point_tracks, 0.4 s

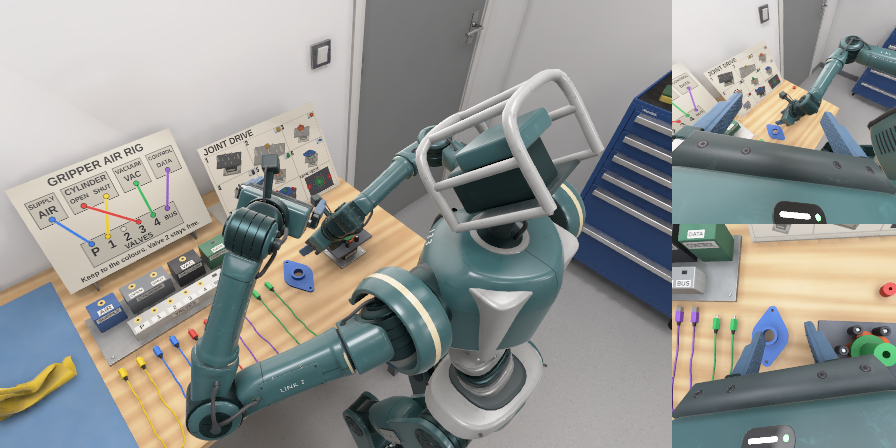R -69 56 1216, -48 34 81, 56 -59 58, 56. L -83 -53 798, 16 -32 93, 93 36 -3, 110. Base. Camera 1818, 2 -70 -71
0: (330.6, 229.0, 1.119)
1: (301.8, 252.0, 1.194)
2: (318.2, 235.1, 1.238)
10: (269.3, 213.8, 0.686)
11: (322.6, 206.5, 0.796)
12: (255.7, 181.0, 0.800)
base: (0.000, 0.000, 0.000)

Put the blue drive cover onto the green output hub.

0: (313.3, 252.6, 1.137)
1: (287.6, 271.2, 1.221)
2: (307.1, 255.9, 1.260)
10: (269.1, 214.0, 0.686)
11: (322.5, 206.5, 0.795)
12: (255.6, 181.0, 0.800)
